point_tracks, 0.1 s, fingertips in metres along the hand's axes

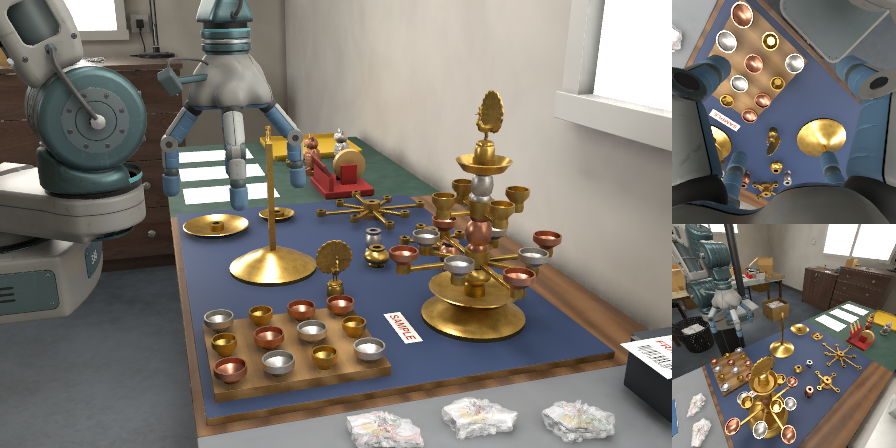R -130 -58 840, 1 95 32, -19 -31 93, 142, tips 0 -81 158, 80 0 158, 0 80 158, -80 0 158. Base. Camera 460, 0 -94 -33
0: (228.4, 84.2, 0.802)
1: (238.0, 195.7, 0.765)
2: (231.8, 164.0, 0.916)
3 thumb: (0.000, -0.081, 0.158)
4 index: (0.080, 0.000, 0.158)
5 middle: (0.000, 0.080, 0.158)
6 ring: (-0.080, 0.000, 0.158)
base: (0.000, 0.000, 0.000)

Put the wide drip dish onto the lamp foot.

0: (210.2, 89.3, 0.847)
1: (216.2, 195.5, 0.809)
2: (215.6, 164.0, 0.964)
3 thumb: (0.000, -0.082, 0.157)
4 index: (0.083, 0.000, 0.158)
5 middle: (0.000, 0.083, 0.158)
6 ring: (-0.083, 0.000, 0.158)
